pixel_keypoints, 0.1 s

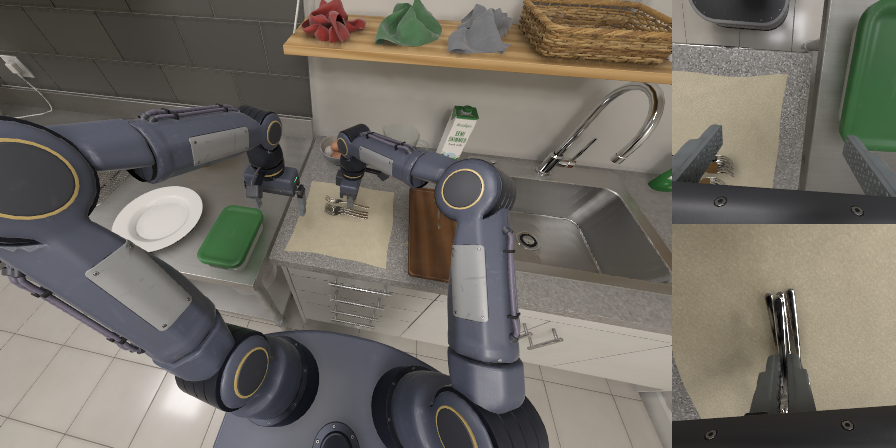R 47 -69 774, 0 59 81, -25 78 -57, 6. L -144 -44 627, 0 59 81, -98 -17 12, 110. Base. Head 11 54. Camera 636, 0 -59 -81

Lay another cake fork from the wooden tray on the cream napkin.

R515426510513466505513471512 L433420500 B500500500
